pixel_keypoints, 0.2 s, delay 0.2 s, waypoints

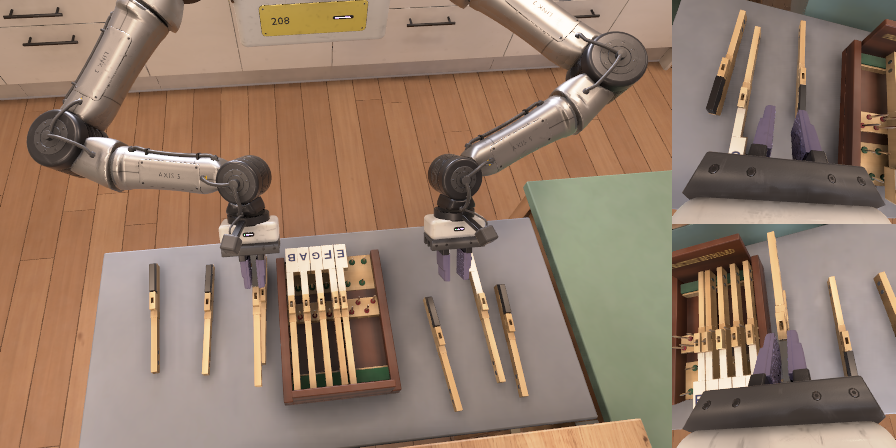R -140 93 811, 5 96 27, -99 7 -7, 12. L 213 85 848, 6 96 26, -99 8 -8, 23. Camera 871, 3 -47 -88

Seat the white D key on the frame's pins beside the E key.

R502469509508569507496569509 L648481529636576528658573528
